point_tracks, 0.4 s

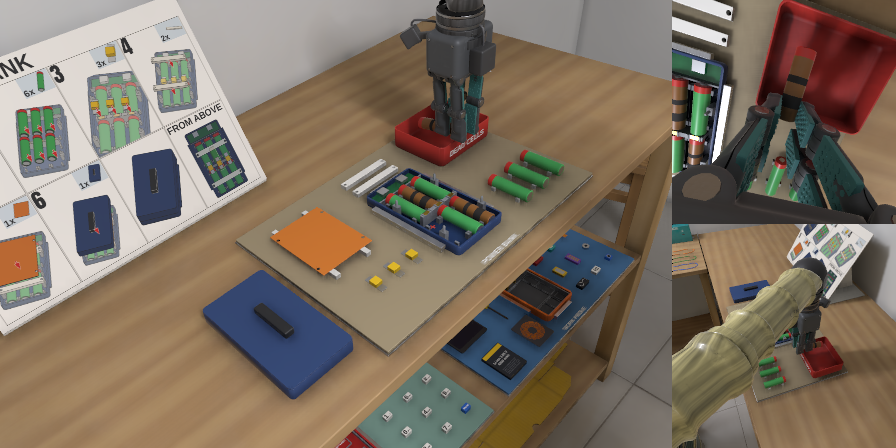R 179 -150 906, 10 76 64, 72 -50 49, 17. Camera 556, -9 -76 -64
0: (458.3, 44.6, 0.830)
1: (448.1, 126.8, 0.897)
2: (463.5, 116.4, 0.915)

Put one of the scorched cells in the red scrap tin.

0: (456.9, 65.5, 0.849)
1: (448.6, 143.3, 0.919)
2: (460.6, 135.0, 0.933)
